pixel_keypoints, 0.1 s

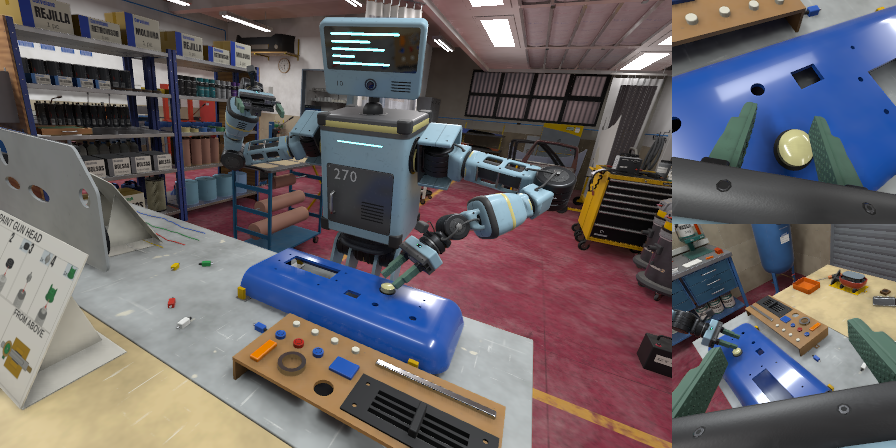R -223 -342 1011, 35 59 -72, -90 2 -43, 110. L 145 140 865, -77 63 -6, -35 -34 87, 49. Base. Camera 479, 8 -94 -33

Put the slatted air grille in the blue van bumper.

R419312500 L591544450549583441566604440 B500500500
